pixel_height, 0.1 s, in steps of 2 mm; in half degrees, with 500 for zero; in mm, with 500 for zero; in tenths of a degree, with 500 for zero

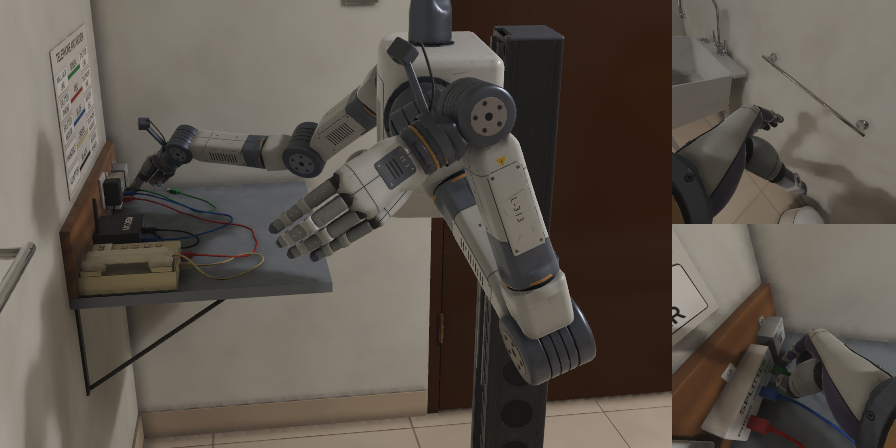R -520 663 2053, -68 73 -6, -8 0 100, 1, tips 14 36 124, 16 59 125, 7 45 63, -10 43 56, -22 42 51. L -41 331 929, -72 57 39, 43 -8 90, 96, tips 15 12 123, 21 -106 124, 4 -106 125, -13 -107 122, -28 -104 102. Base. Camera 1499, -1 35 94, 100 2 0

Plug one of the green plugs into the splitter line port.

R129187417500501500499t505522491i505477490m500500500r500500500l500500500 L303209584500500500500 B500500500
